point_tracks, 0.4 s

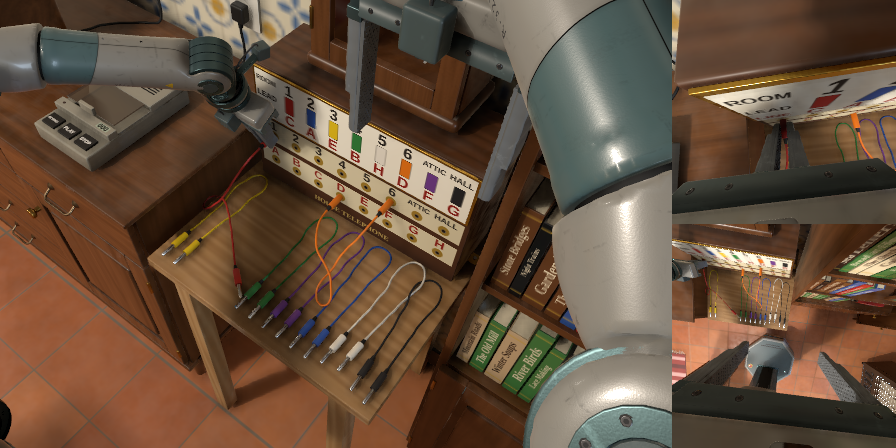R 79 -69 519, -3 61 79, 80 48 -35, 128. L -134 -167 1109, 23 28 93, 80 49 -34, 11. Base. Camera 917, 3 -61 -79
0: (445.5, 31.0, 0.425)
1: (355.8, 113.0, 0.545)
2: (495.2, 184.4, 0.493)
10: (242.7, 108.0, 0.997)
11: (272.0, 140.7, 1.104)
12: (259.9, 133.7, 1.114)
base: (0.000, 0.000, 0.000)

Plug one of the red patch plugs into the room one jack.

0: (447.6, 30.8, 0.427)
1: (357.7, 112.5, 0.548)
2: (496.6, 183.5, 0.496)
10: (241.5, 109.7, 0.997)
11: (274.1, 141.8, 1.102)
12: (258.1, 132.6, 1.116)
base: (0.001, 0.000, -0.002)
